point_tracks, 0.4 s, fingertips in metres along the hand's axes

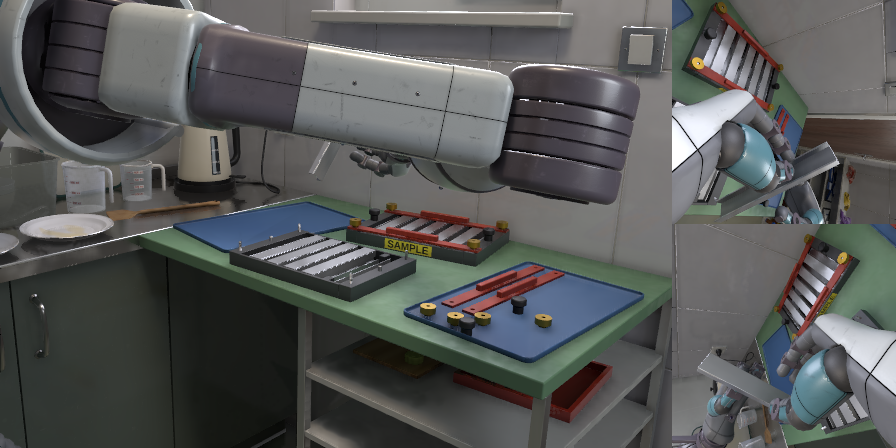R 36 -150 1312, -72 -22 65, 51 46 72, 33, tips 22 31 153, 30 85 154, 6 85 155. L 18 -201 1378, 70 21 -68, -53 -49 -69, 0, tips 21 -49 152, 30 -66 154, 6 -68 154. Base. Camera 477, 2 -96 -27
0: (406.0, 151.4, 1.234)
1: (347.3, 133.2, 1.293)
2: (361.6, 149.1, 1.332)
3 thumb: (0.022, 0.031, 0.153)
4 index: (0.030, 0.085, 0.154)
5 middle: (0.006, 0.085, 0.155)
10: (302.6, 112.7, 1.460)
11: (341.5, 115.9, 1.371)
12: (346.9, 122.0, 1.385)
13 thumb: (0.021, -0.049, 0.152)
14 index: (0.030, -0.066, 0.154)
15 middle: (0.006, -0.068, 0.154)
base: (0.000, 0.000, 0.000)

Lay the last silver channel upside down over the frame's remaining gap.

0: (404.7, 151.7, 1.236)
1: (346.5, 133.2, 1.296)
2: (360.7, 149.4, 1.334)
3 thumb: (0.022, 0.032, 0.153)
4 index: (0.030, 0.084, 0.154)
5 middle: (0.005, 0.085, 0.154)
10: (303.1, 112.7, 1.458)
11: (342.1, 115.9, 1.369)
12: (347.6, 122.1, 1.384)
13 thumb: (0.022, -0.064, 0.147)
14 index: (0.029, -0.058, 0.151)
15 middle: (0.006, -0.063, 0.152)
